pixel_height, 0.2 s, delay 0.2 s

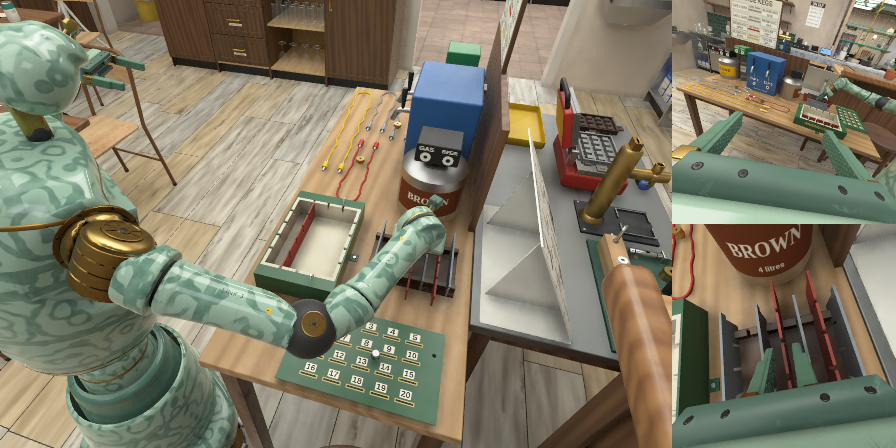R 198 701 648, 16 82 55, 96 0 -28, 24. L -543 438 1017, 97 21 -7, -7 1 -100, 110. Base. Camera 769, 0 69 72, 100 0 0

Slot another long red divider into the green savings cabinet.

R414249055501501500500 L129075331
